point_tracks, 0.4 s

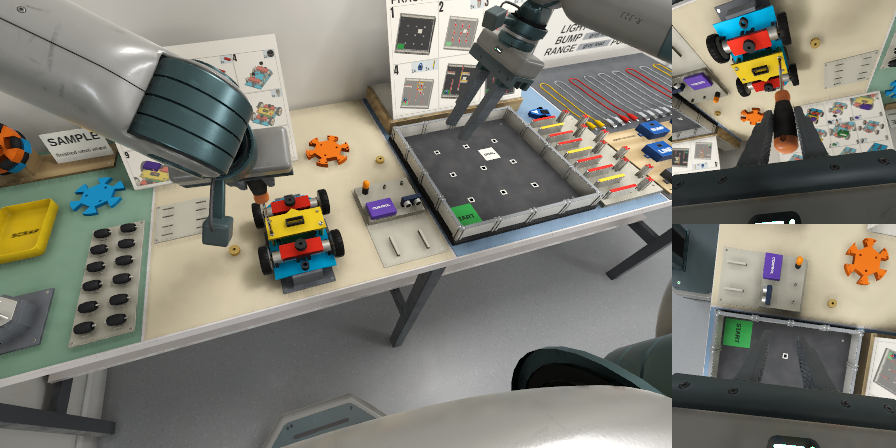R 259 -204 660, -29 64 72, -27 -77 58, 40. L -127 -70 499, -7 3 100, -99 14 -8, 33. Base. Camera 586, 0 -60 -80
0: (495.5, 69.3, 0.574)
1: (465.6, 134.4, 0.642)
2: (451.2, 117.4, 0.677)
10: (236.9, 161.7, 0.379)
11: (238.2, 180.9, 0.497)
12: (271.5, 176.8, 0.501)
base: (0.000, 0.000, 0.000)

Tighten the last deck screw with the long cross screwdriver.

0: (495.3, 69.2, 0.574)
1: (465.5, 134.4, 0.643)
2: (451.1, 117.4, 0.677)
10: (210.0, 160.7, 0.384)
11: (248.3, 179.4, 0.504)
12: (259.7, 182.1, 0.500)
